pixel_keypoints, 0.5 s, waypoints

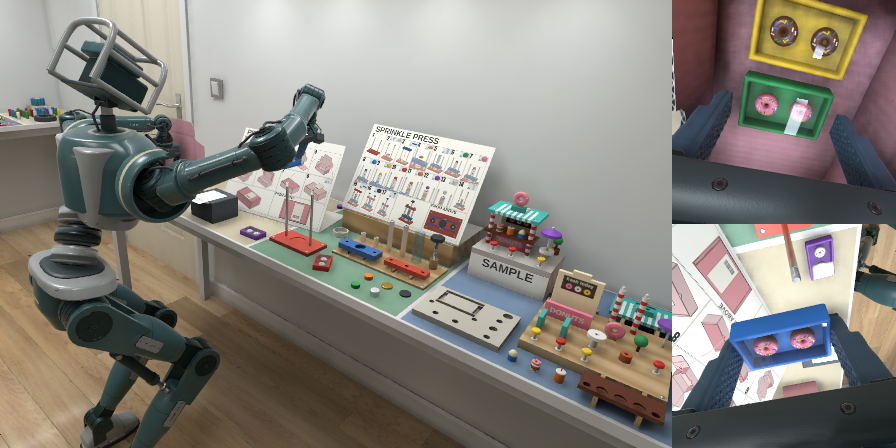R -141 -189 1339, -36 75 56, -60 27 -75, 71. L -689 -201 1824, -6 92 39, 57 -28 77, 83. Base. Camera 600, 7 -92 -39

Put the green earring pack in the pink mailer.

R442355556440402550422408557 L335358450354400449323405465 B500500500
